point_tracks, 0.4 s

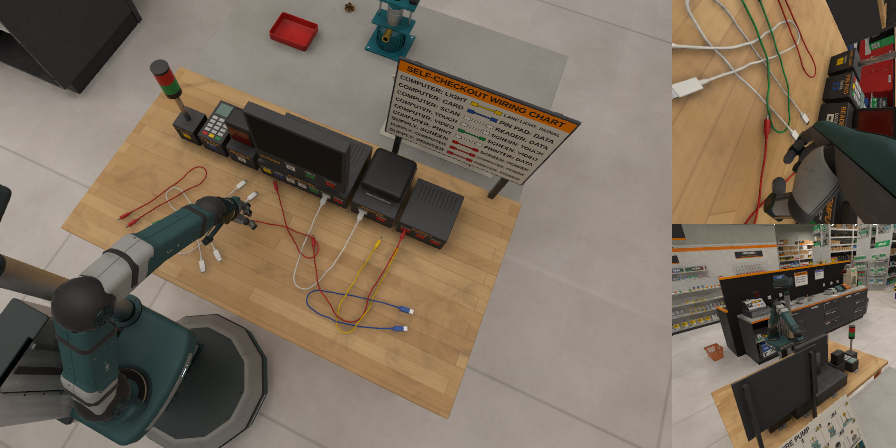R -246 -13 1249, 58 39 72, -39 -64 66, 13, tips 17 27 106, 17 67 108, 7 44 74. Base. Camera 2088, 0 -35 -94
0: (222.1, 201.5, 1.162)
1: (254.4, 222.0, 1.238)
2: (251.5, 215.0, 1.260)
3: (0.017, 0.027, 0.106)
4: (0.017, 0.067, 0.108)
5: (0.007, 0.044, 0.074)
base: (0.000, 0.000, 0.000)

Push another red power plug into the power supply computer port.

0: (225.1, 198.0, 1.155)
1: (251.9, 221.9, 1.238)
2: (251.2, 213.0, 1.257)
4: (0.017, 0.066, 0.108)
base: (0.000, 0.000, -0.001)
